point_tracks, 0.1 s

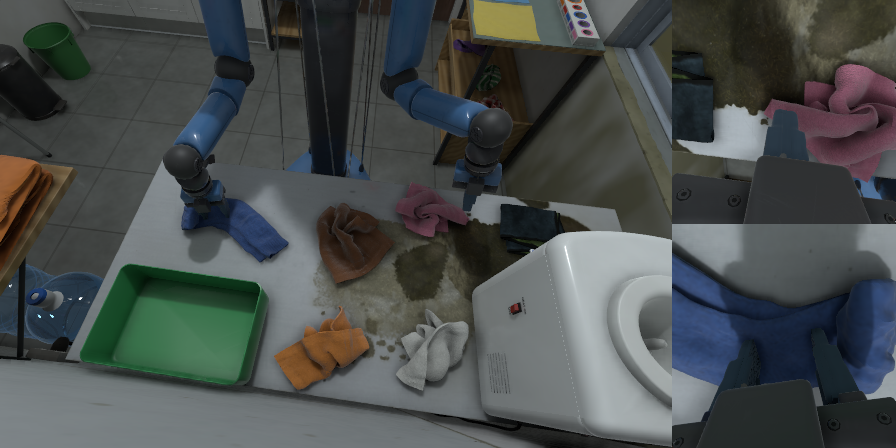R -340 -32 877, -2 46 89, -99 8 -6, 50. L 334 -50 783, 13 62 77, -94 -18 30, 0. Base. Camera 1540, 2 -46 -89
0: (199.4, 187.6, 0.771)
1: (227.5, 210.6, 0.880)
2: (202.4, 212.5, 0.875)
10: (477.6, 167.0, 0.691)
11: (462.6, 202.6, 0.786)
12: (471.0, 203.9, 0.780)
base: (0.000, 0.000, 0.000)

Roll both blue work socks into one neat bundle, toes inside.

0: (204.6, 184.3, 0.778)
1: (231.9, 208.0, 0.885)
2: (207.2, 208.2, 0.883)
10: (477.6, 167.1, 0.691)
11: (462.5, 202.7, 0.786)
12: (470.9, 203.9, 0.781)
